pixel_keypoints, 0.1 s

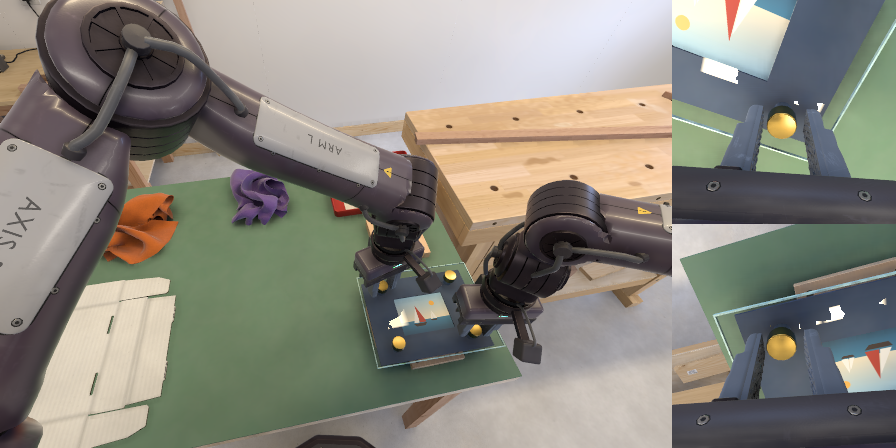R 245 185 558, 0 64 77, -100 1 -1, 31. L 90 120 613, 0 64 77, -90 34 -28, 31. Base. Head 2 50. Camera 604, 0 -64 -77

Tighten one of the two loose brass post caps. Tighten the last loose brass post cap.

R664607500653654500620654500 L553537500533598500556583500 B500500500
